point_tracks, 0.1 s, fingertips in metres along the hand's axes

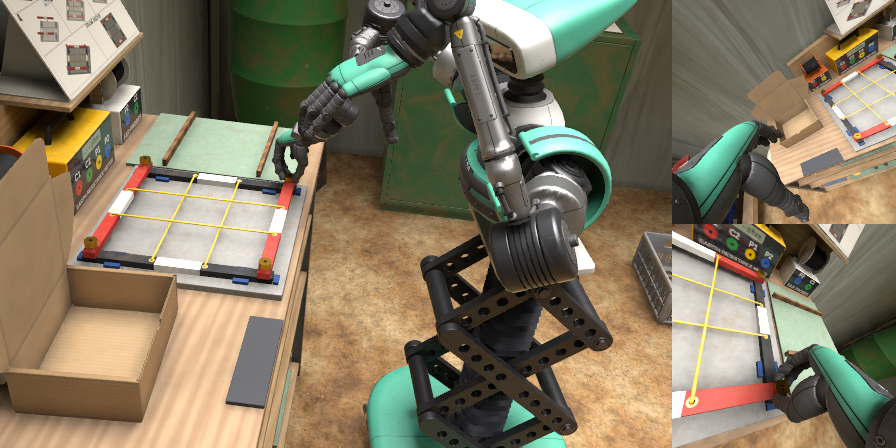R -101 -107 1569, -9 83 55, -77 -41 49, 14, tips 15 33 124, 25 61 125, 5 62 125, -10 43 56, -22 42 51. L 19 -124 978, -9 83 55, 99 5 10, 96, tips 15 12 123, 21 -106 124, 4 -106 125, -13 -107 122, -28 -104 102. Base. Camera 1701, 9 -83 -55
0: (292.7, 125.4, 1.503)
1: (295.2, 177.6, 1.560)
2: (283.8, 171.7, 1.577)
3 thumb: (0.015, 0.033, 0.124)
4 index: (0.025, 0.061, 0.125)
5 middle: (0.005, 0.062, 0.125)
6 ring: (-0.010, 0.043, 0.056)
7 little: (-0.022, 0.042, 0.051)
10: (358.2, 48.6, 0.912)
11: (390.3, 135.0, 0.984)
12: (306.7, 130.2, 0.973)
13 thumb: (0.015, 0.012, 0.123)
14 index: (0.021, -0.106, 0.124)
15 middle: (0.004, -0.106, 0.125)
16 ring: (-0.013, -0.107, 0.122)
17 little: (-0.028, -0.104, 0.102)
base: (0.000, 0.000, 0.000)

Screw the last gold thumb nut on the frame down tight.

0: (292.6, 125.1, 1.502)
1: (292.7, 176.1, 1.563)
2: (286.1, 172.7, 1.573)
3 thumb: (0.024, 0.057, 0.114)
4 index: (0.021, 0.047, 0.119)
5 middle: (0.005, 0.051, 0.120)
7 little: (-0.021, 0.041, 0.051)
10: (358.0, 48.6, 0.912)
11: (390.1, 135.1, 0.984)
12: (306.4, 130.2, 0.973)
